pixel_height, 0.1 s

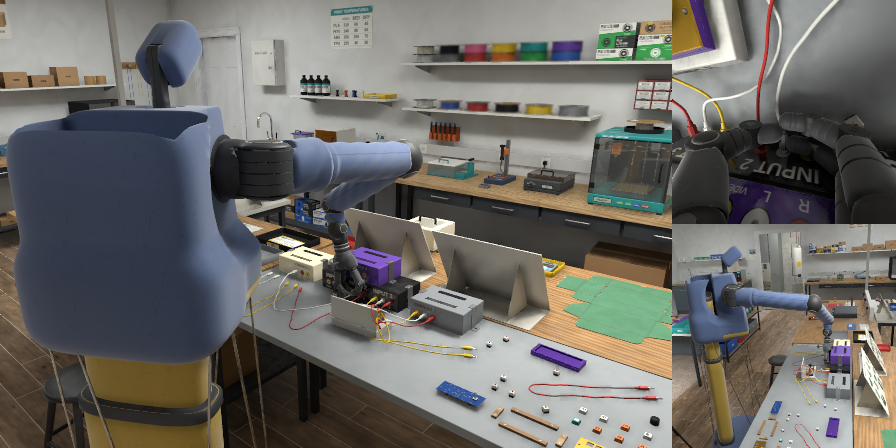R 49 862 1846, 20 97 -17, -64 26 72, 0, tips 0 -13 158, 15 3 159, -15 13 160. Base. Camera 890, 0 30 95, 100 1 0

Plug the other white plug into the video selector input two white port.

R352294029500501500500t500516490i500489493m500485492 B500500500
